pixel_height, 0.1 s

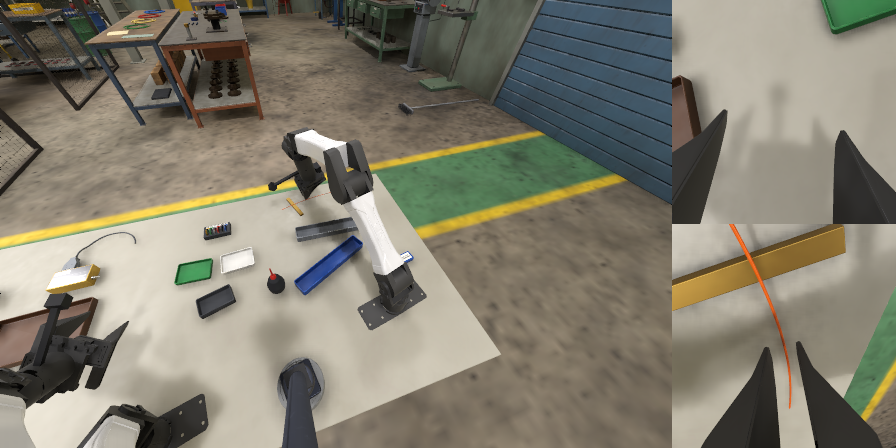R -122 611 671, 15 96 23, -54 -12 83, 18. L -506 522 169, -19 71 68, 92 38 -14, 75. Camera 642, 0 76 65, 100 0 0

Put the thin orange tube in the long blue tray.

R304197018500500500500
